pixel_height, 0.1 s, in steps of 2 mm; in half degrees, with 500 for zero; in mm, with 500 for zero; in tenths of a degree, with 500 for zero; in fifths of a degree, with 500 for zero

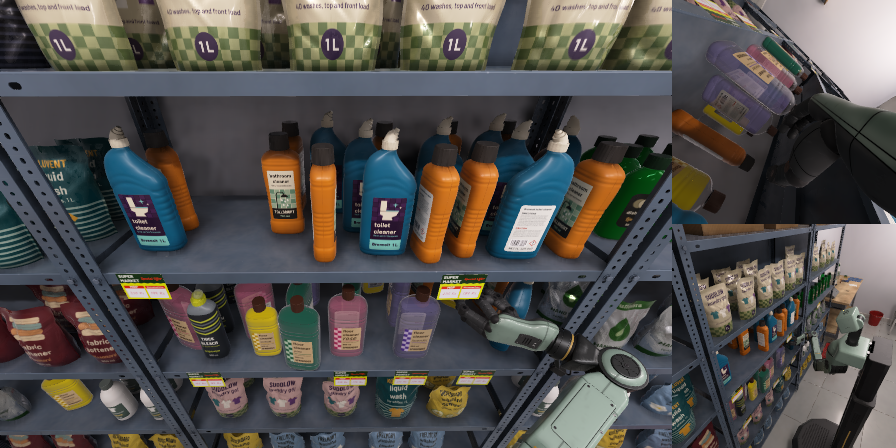R 355 511 483, -23 -5 97, -97 0 -23, 63, tips 19 15 149, 31 97 150, 8 97 150, -13 48 80. Base. Head 0 31. Camera 1513, 0 52 85, 100 0 0

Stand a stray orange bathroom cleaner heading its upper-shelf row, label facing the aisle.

R468282502499503499501t500500500i500500500m500500500r500500500
